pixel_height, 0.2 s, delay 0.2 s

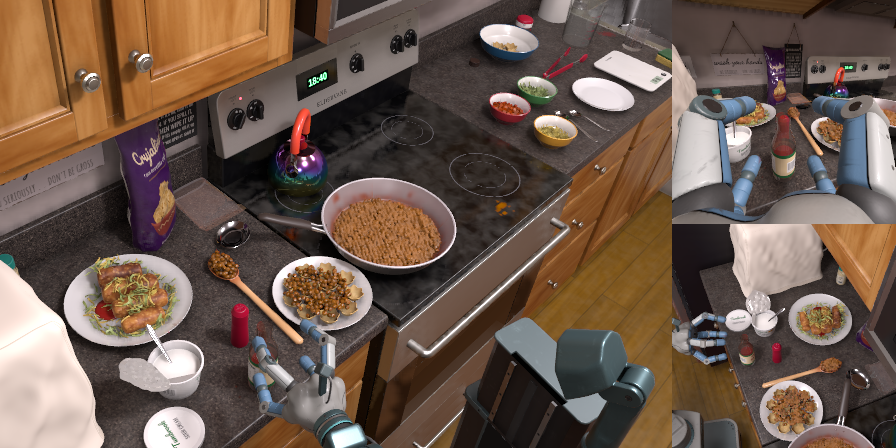R 5 1009 801, -49 9 87, 65 70 29, 104, tips 0 -61 157, 62 0 157, 0 62 157, -62 0 157. Camera 1178, 6 66 75, 100 -9 0

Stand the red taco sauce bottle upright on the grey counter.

R287353189500501500499t500499500i500500500m500500501r500500500
